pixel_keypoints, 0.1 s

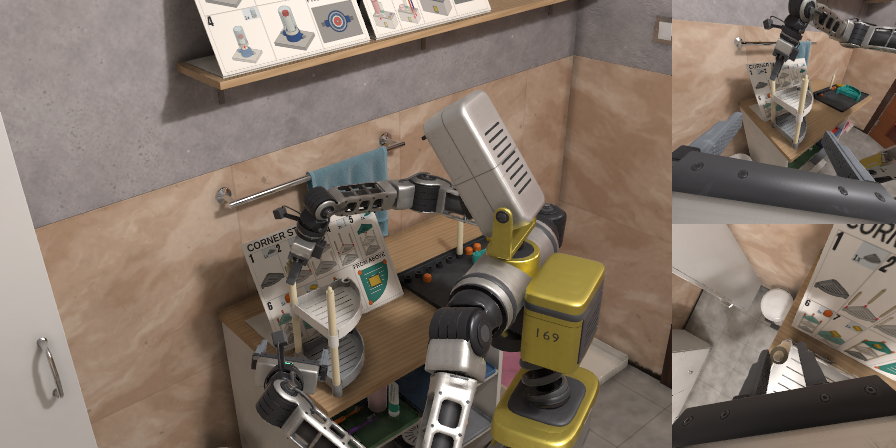R -100 120 1714, -31 80 52, 23 -47 85, 37. L -82 250 1407, 7 -24 97, 99 15 -3, 110. Base. Camera 1171, -6 -88 -47

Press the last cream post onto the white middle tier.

R486500493468569495476550495 L449729500 B500500500
